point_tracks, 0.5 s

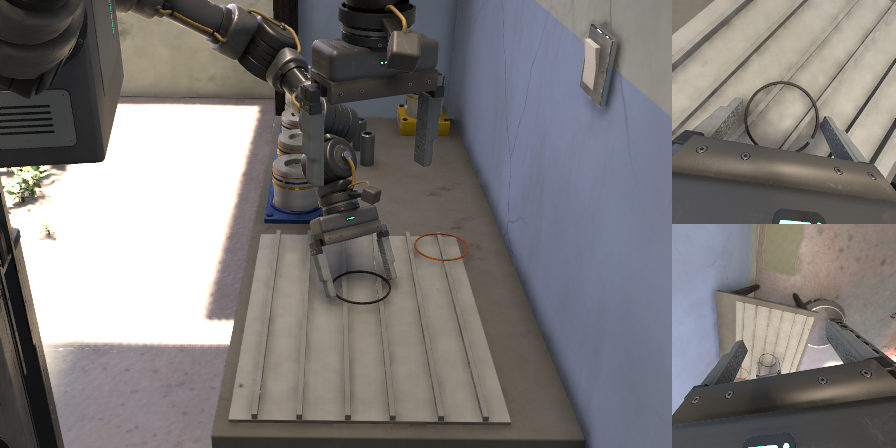R 35 -62 729, -2 88 47, -90 19 -39, 110. L 42 97 1249, 26 96 -5, -88 21 -43, 109. Base. Camera 700, 2 -88 -47
0: (375.1, 39.7, 0.673)
1: (426.1, 150.8, 0.754)
2: (309.8, 171.5, 0.704)
10: (341.4, 212.0, 1.255)
11: (326.3, 289.9, 1.221)
12: (391.9, 271.1, 1.277)
base: (0.000, 0.000, 0.000)

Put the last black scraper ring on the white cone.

0: (375.0, 39.6, 0.673)
1: (426.0, 150.7, 0.755)
2: (309.7, 171.4, 0.704)
10: (341.1, 213.3, 1.257)
11: (328.7, 290.3, 1.225)
12: (389.2, 272.9, 1.277)
